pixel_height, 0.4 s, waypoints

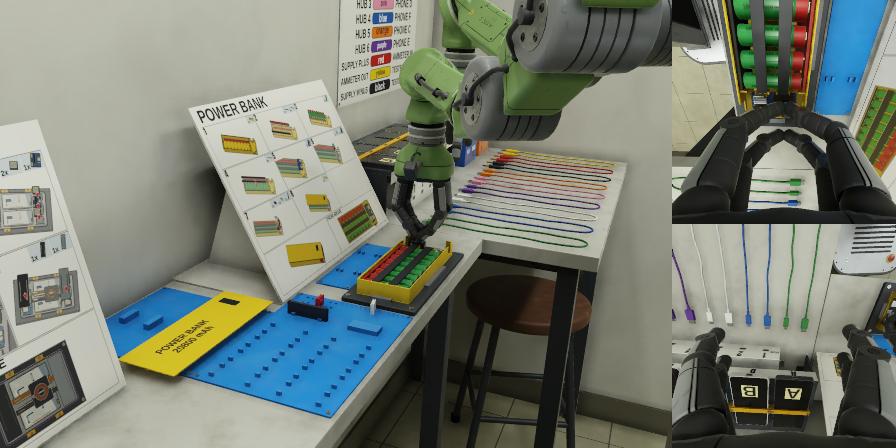R 233 276 1338, 0 100 0, -32 0 -95, 126, tips 18 -74 147, 18 74 147, -18 74 147, -18 -75 146. L 153 376 1124, 1 100 2, -91 0 41, 0, tips 18 6 147, 18 -6 147, -18 -6 147, -18 7 147. Base. Camera 420, 1 31 95, 100 -3 0

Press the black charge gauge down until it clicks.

R452145144t500500500i500500500m500500500r500500500 L420239026t500477486i500532479m500532479r500469480
